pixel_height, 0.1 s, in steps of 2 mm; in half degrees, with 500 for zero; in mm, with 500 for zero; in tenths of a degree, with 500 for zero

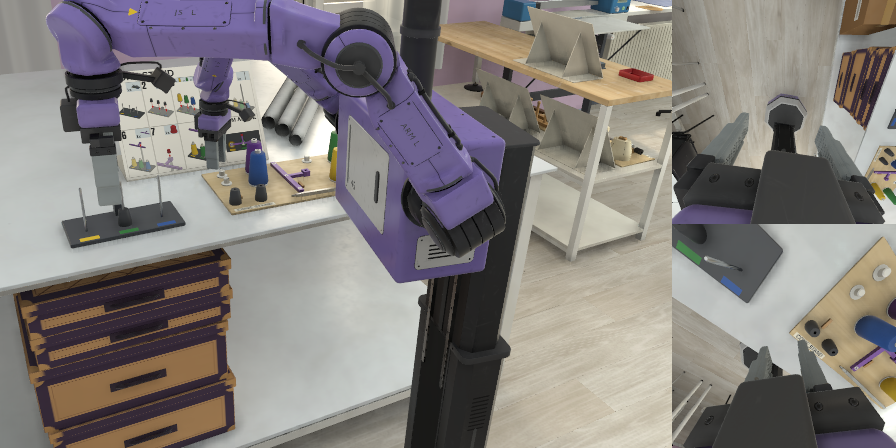R -266 657 1518, -1 100 0, 20 1 98, 38. L -299 402 848, 0 100 0, -31 0 95, 94. Base. Camera 1689, 2 48 88, 100 -4 0

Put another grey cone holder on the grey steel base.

R238157511501500499500 L108178644
